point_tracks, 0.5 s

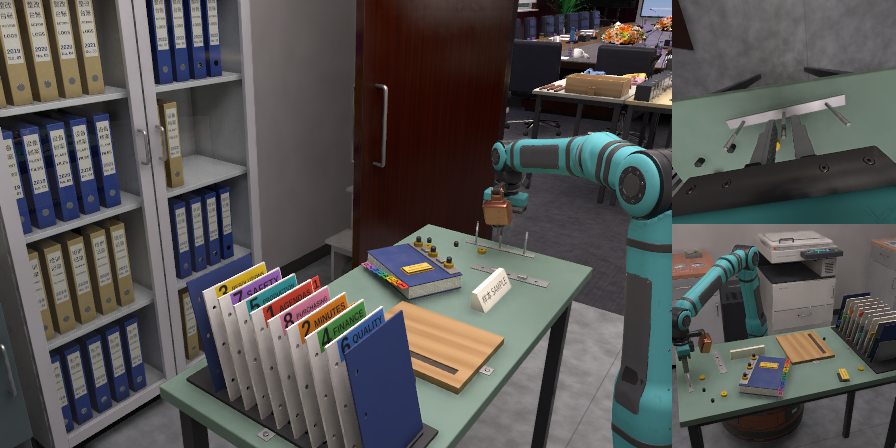R 467 24 1647, 0 93 38, 84 21 -50, 21. Base. Camera 695, 0 -93 -38
0: (505.3, 191.3, 1.601)
1: (493.6, 230.1, 1.657)
2: (507.7, 233.2, 1.636)
base: (0.000, 0.000, 0.000)

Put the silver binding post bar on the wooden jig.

0: (506.0, 184.9, 1.592)
1: (497.5, 224.9, 1.642)
2: (504.5, 226.4, 1.632)
